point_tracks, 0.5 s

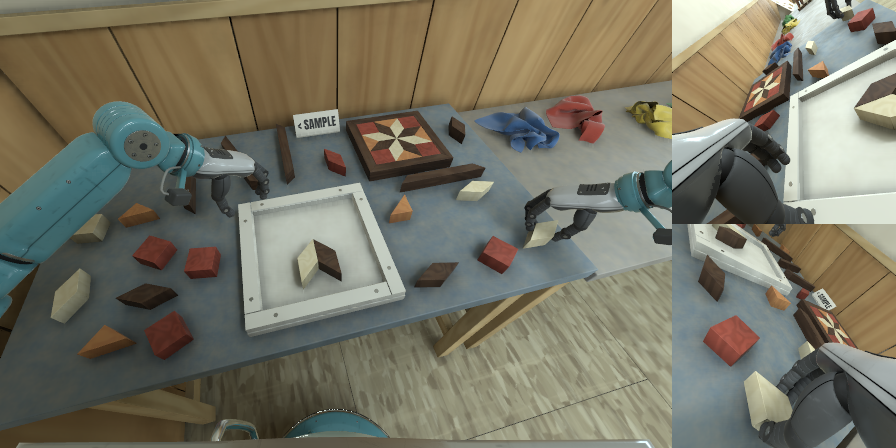R 426 11 592, -1 61 80, -79 -49 37, 30, tips 15 22 125, 21 68 126, 4 66 125. L -175 -44 562, 0 61 79, -72 55 -42, 56, tips 15 -11 124, 21 -82 125, 4 -82 125. Base. Camera 518, 0 -61 -80
0: (583.2, 187.2, 0.496)
1: (555.9, 234.6, 0.582)
2: (530.2, 222.4, 0.601)
3: (0.015, 0.022, 0.125)
4: (0.021, 0.068, 0.126)
5: (0.004, 0.066, 0.125)
10: (226.5, 150.8, 0.467)
11: (228.0, 210.8, 0.546)
12: (261.2, 190.8, 0.578)
13: (0.015, -0.011, 0.124)
14: (0.021, -0.082, 0.125)
15: (0.004, -0.082, 0.125)
base: (0.000, 0.000, 0.000)

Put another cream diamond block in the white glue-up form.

0: (572.4, 161.6, 0.445)
1: (539.8, 216.2, 0.533)
2: (521.1, 206.2, 0.548)
3: (0.016, 0.035, 0.122)
4: (0.021, 0.060, 0.124)
5: (0.004, 0.064, 0.124)
10: (194.1, 135.5, 0.484)
11: (198.9, 194.9, 0.565)
12: (234.7, 178.0, 0.594)
13: (0.015, -0.010, 0.124)
